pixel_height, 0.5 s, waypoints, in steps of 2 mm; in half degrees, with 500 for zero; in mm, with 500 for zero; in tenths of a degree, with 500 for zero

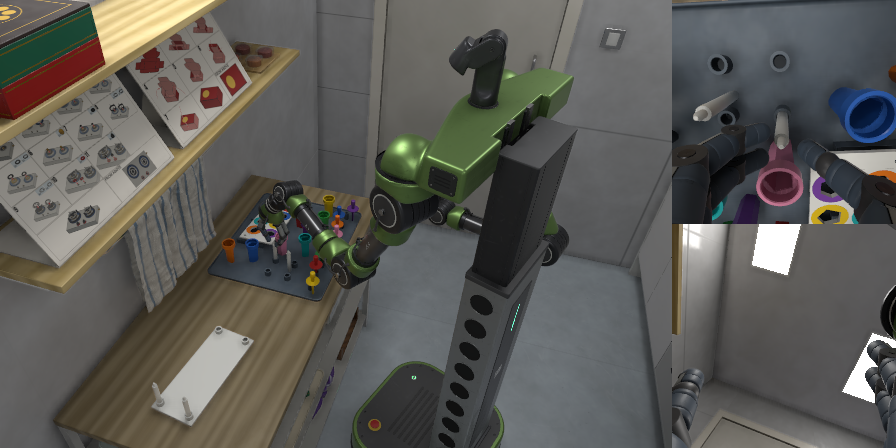R 267 888 1488, -15 -98 13, 76 -20 -62, 126, tips 0 -75 146, 12 74 147, -12 74 147. L -204 1245 1443, 0 100 0, -90 0 44, 22, tips 0 20 145, 12 -19 147, -12 -19 146. Base. Camera 2122, 1 63 78, 100 -1 0

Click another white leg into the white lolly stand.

R418144617500500500500t500500500i500500500m500500500 L273245424500500500498t500500500i500501499m500501500 B500500500
